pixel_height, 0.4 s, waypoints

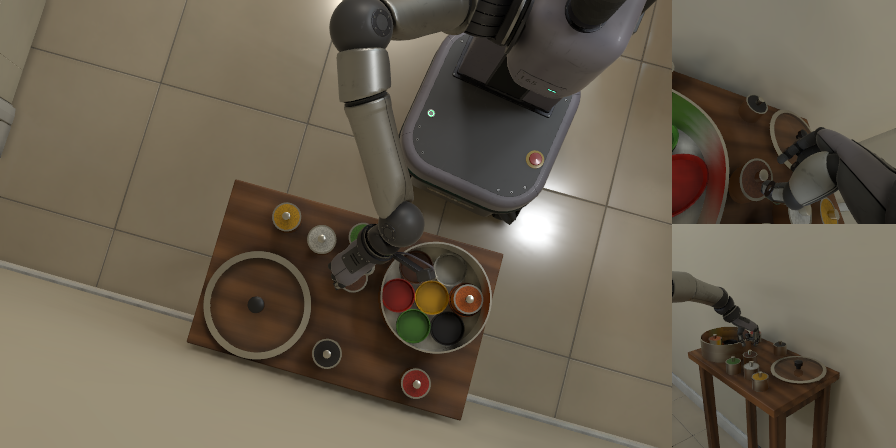R 32 1303 54, 4 100 -6, -86 1 -51, 16, tips 12 19 104, 13 59 105, 5 37 62, -8 34 55. Base. Camera 1388, 0 99 11, 100 0 0

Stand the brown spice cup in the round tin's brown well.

R350276062500500500499t500501500i500500500m500500500r500500499
